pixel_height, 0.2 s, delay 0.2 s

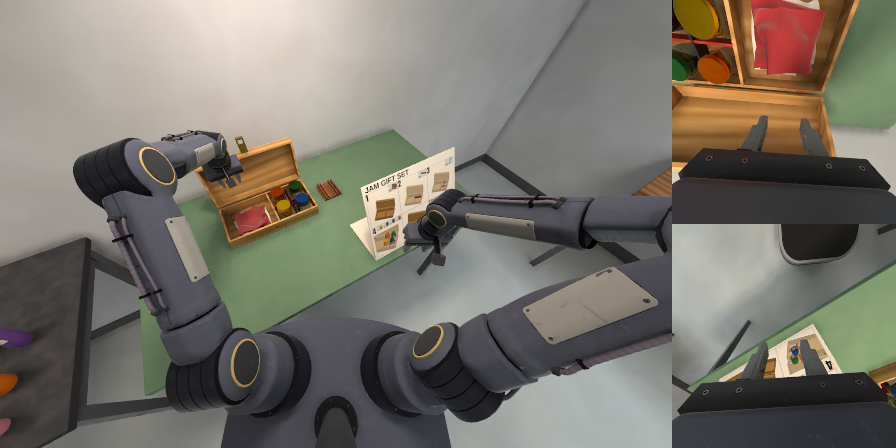R 240 597 327, 0 99 12, -100 0 -1, 45. L -387 590 601, -17 93 31, -88 0 -48, 46. Base. Head 0 55. Camera 789, 0 82 57, 100 0 0

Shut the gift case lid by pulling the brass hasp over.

R414247192 L236150278529500515500 B500500500
